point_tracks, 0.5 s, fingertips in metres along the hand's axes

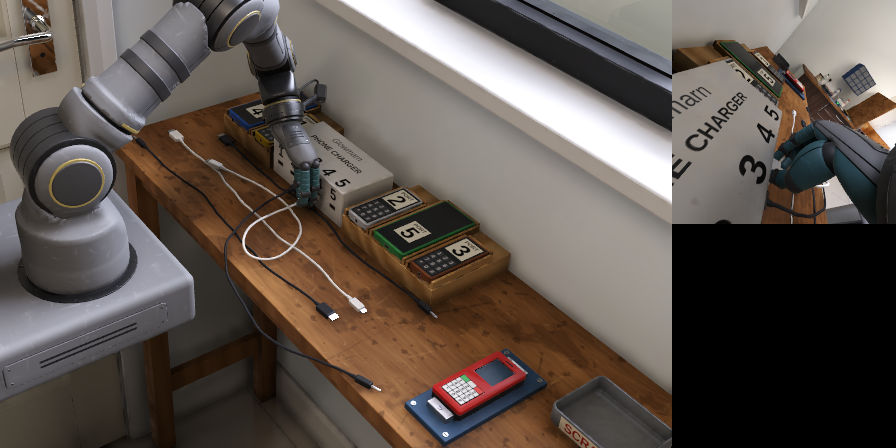R -49 -43 1474, -1 86 51, 37 48 -80, 11, tips 12 26 105, 18 51 106, 3 49 106. Base. Camera 1689, 5 -80 -60
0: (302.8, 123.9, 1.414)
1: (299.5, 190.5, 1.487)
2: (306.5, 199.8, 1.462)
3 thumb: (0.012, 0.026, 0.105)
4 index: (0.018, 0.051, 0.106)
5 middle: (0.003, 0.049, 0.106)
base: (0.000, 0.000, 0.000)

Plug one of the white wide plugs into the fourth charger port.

0: (307.3, 121.9, 1.420)
1: (305.1, 190.4, 1.488)
2: (309.5, 196.2, 1.471)
3 thumb: (0.018, 0.064, 0.085)
4 index: (0.016, 0.026, 0.093)
5 middle: (0.004, 0.035, 0.098)
